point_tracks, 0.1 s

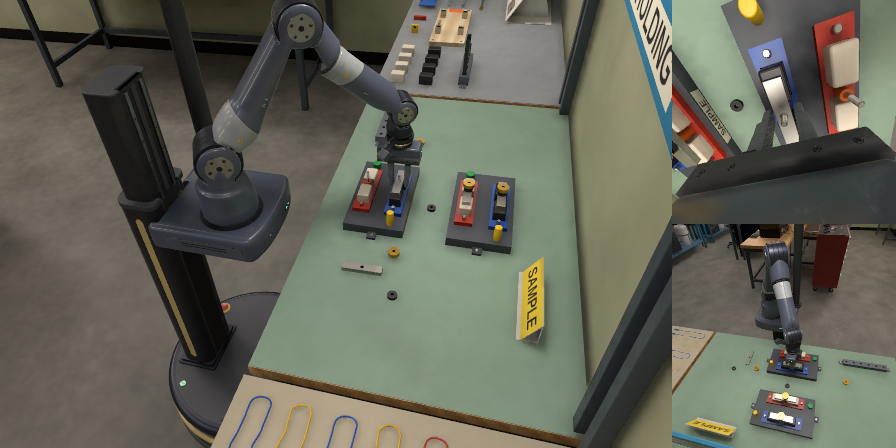R 170 -117 1443, 6 73 68, -96 -14 24, 30. Base. Camera 1816, -6 -74 -67
0: (398.9, 142.5, 1.362)
1: (407.1, 180.8, 1.437)
2: (388.9, 178.5, 1.449)
base: (0.000, 0.000, 0.000)

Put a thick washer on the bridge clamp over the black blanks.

0: (399.5, 136.5, 1.350)
1: (407.7, 175.5, 1.425)
2: (389.4, 173.1, 1.437)
